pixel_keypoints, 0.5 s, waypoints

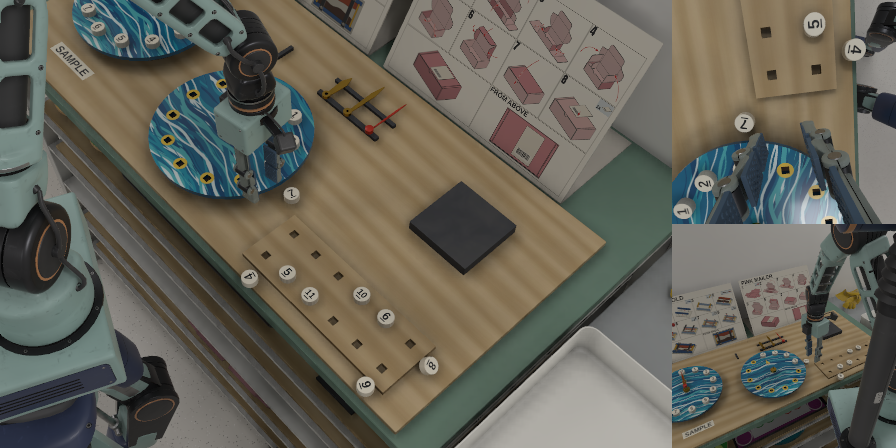R -113 -68 1352, 0 56 83, -64 64 -43, 38. Base. Camera 1192, 0 -56 -83

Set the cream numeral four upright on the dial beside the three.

R407475467427526469400564469 B500500500
